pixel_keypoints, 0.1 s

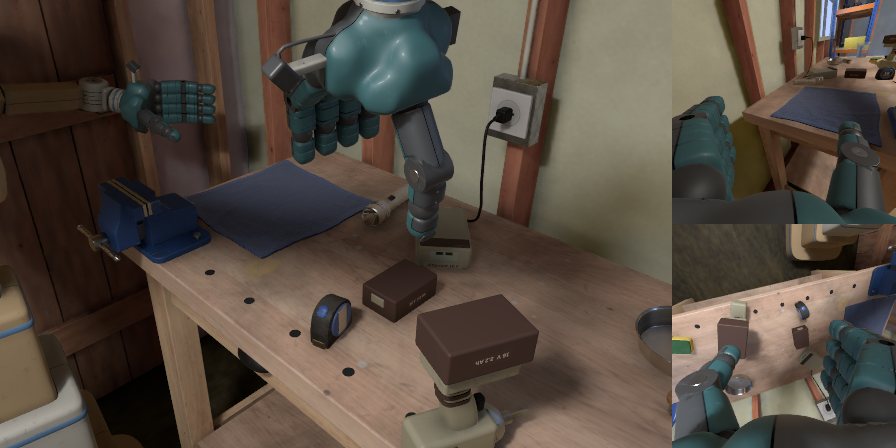R 40 -57 605, -1 69 72, -53 -62 58, 127, tips 0 -79 181, 43 73 184, 14 73 184, -14 73 184, -43 73 184. L -363 -263 1459, 96 25 -14, -26 55 -79, 156, tips 0 97 180, 43 -93 183, 14 -93 183, -14 -93 183, -43 -93 183. Camera 621, -1 -87 -50

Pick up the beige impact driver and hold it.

R575336513621528531537407517t500502499i500497500m500497500r500497500l500497500 L310325500337364500370320500
